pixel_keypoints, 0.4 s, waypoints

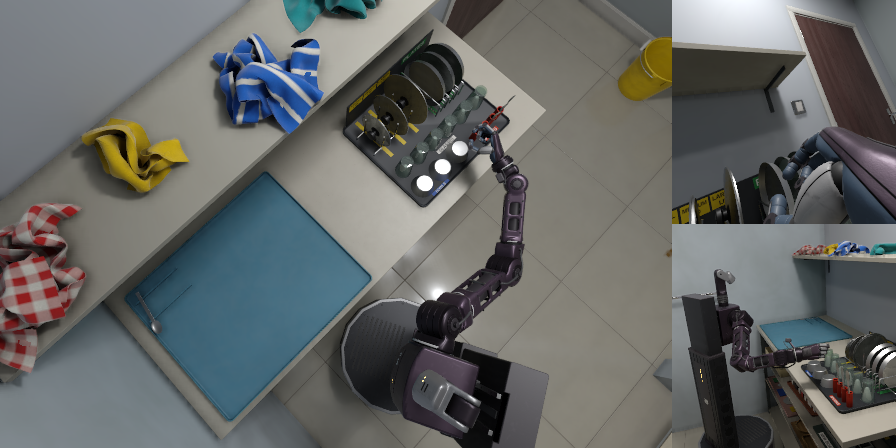R 411 -272 1202, -87 -37 34, 27 -92 -29, 8, tips 14 25 90, 14 55 92, 6 36 62, -9 33 55, -18 33 50. Base. Camera 1290, 0 -21 -98

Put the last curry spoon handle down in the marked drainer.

R638383469598389493599371485t500500500i500500500m500500500r500500500l500500500
